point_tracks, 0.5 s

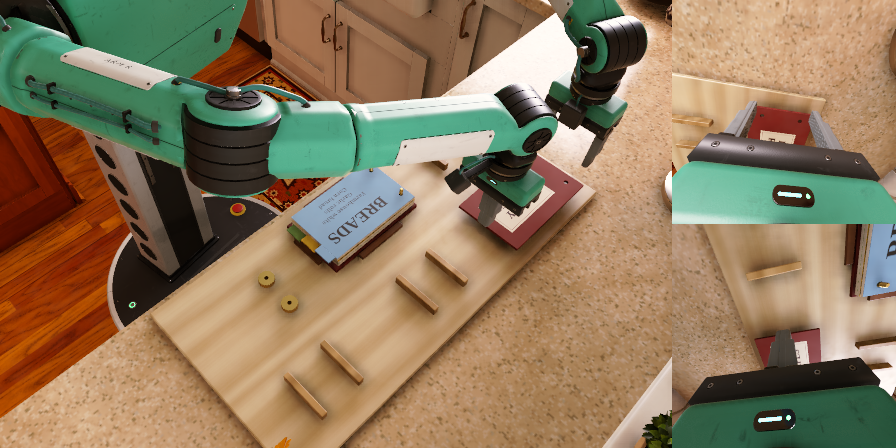R 236 -12 940, 0 59 81, -68 -59 43, 0. L 394 -135 1031, 0 58 81, 69 59 -42, 78. Base. Camera 1751, 0 -58 -82
0: (503.7, 164.3, 0.842)
1: (491.2, 219.3, 0.935)
2: (481.1, 211.8, 0.944)
10: (589.1, 91.0, 0.934)
11: (590.1, 159.8, 1.011)
12: (541.4, 129.3, 1.052)
base: (0.000, 0.000, 0.000)

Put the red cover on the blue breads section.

0: (500.3, 179.8, 0.876)
1: (488.5, 231.4, 0.969)
2: (478.7, 224.0, 0.977)
10: (579.8, 110.3, 0.961)
11: (581.5, 175.9, 1.038)
12: (534.3, 145.5, 1.079)
